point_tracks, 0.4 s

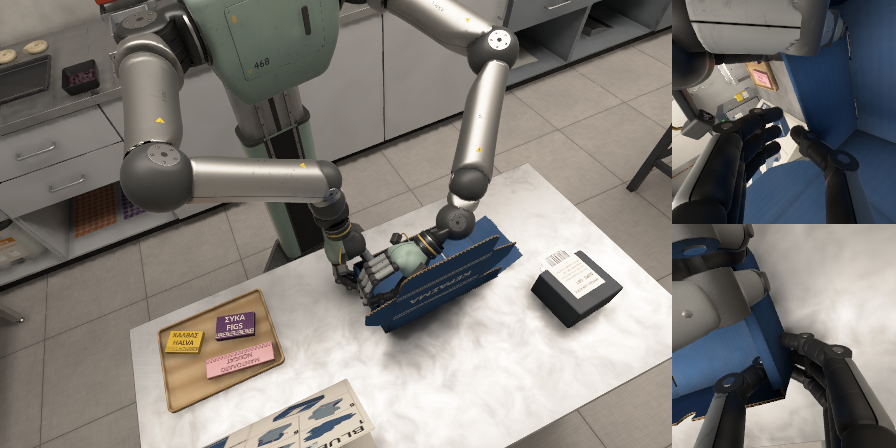R 53 128 940, 31 75 58, -95 27 16, 6, tips 0 -11 146, 23 4 143, 0 12 146, -23 10 146. L 72 151 839, -72 67 17, 66 60 45, 9, tips 0 16 147, 23 -10 146, 0 -10 147, -23 -10 147. Base. Camera 867, -11 -59 -80
0: (342.3, 240.3, 0.870)
1: (362.7, 275.7, 0.938)
2: (352.3, 278.4, 0.942)
3: (0.000, -0.011, 0.146)
4: (0.023, 0.004, 0.143)
5: (0.000, 0.012, 0.146)
6: (-0.023, 0.010, 0.146)
10: (411.8, 257.4, 0.818)
11: (373.1, 298.0, 0.845)
12: (364.5, 290.9, 0.832)
13: (0.000, 0.016, 0.147)
14: (0.023, -0.010, 0.146)
15: (0.000, -0.010, 0.147)
16: (-0.023, -0.010, 0.147)
base: (0.000, 0.000, 0.000)

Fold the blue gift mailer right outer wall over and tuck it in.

0: (342.5, 242.7, 0.877)
1: (361.7, 277.9, 0.945)
2: (353.5, 280.0, 0.949)
3: (0.000, 0.007, 0.136)
4: (0.023, -0.003, 0.140)
5: (0.000, -0.001, 0.140)
6: (-0.023, 0.006, 0.144)
10: (412.7, 262.0, 0.833)
11: (377.7, 304.1, 0.866)
12: (363.2, 292.3, 0.843)
13: (0.000, 0.037, 0.150)
